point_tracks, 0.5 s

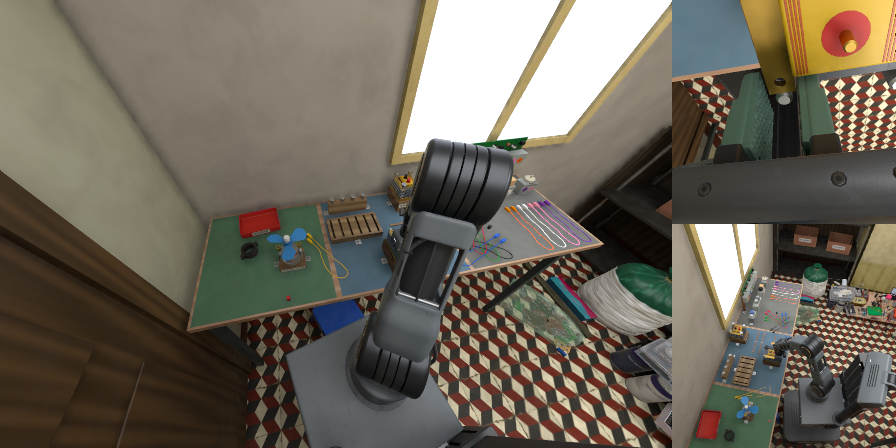R 228 97 759, 0 66 75, 98 -15 14, 21. Base. Camera 763, 0 -67 -75
0: (411.5, 228.9, 0.669)
1: (396.7, 252.7, 0.756)
2: (408.0, 250.6, 0.761)
base: (0.000, 0.000, 0.000)

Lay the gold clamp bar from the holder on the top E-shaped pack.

0: (415.1, 223.8, 0.654)
1: (398.1, 248.9, 0.740)
2: (412.6, 246.2, 0.747)
base: (0.000, 0.000, 0.001)
